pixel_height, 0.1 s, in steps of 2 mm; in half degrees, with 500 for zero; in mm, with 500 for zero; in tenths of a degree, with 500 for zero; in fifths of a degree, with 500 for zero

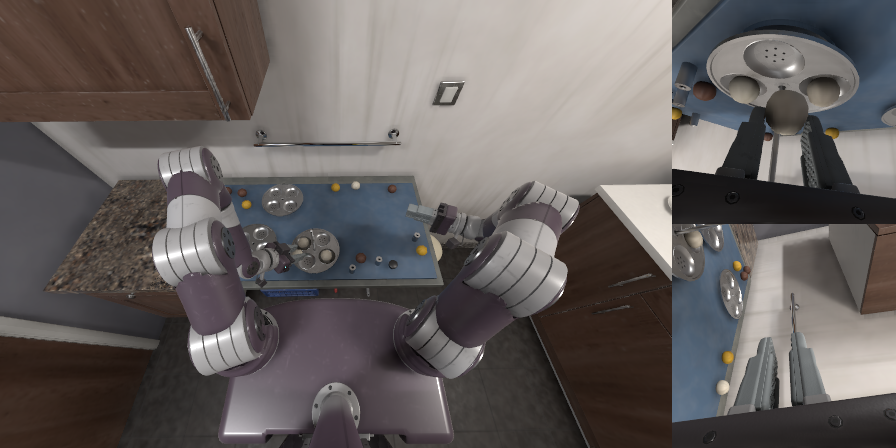R 239 581 419, -92 7 39, -7 -100 2, 16. L -138 729 343, 49 72 50, -69 -3 72, 34. Base. Head 0 57. Camera 1732, 0 84 54, 100 0 0

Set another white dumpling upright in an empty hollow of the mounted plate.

R410210576 L298255500498503497499 B500500500 E501500
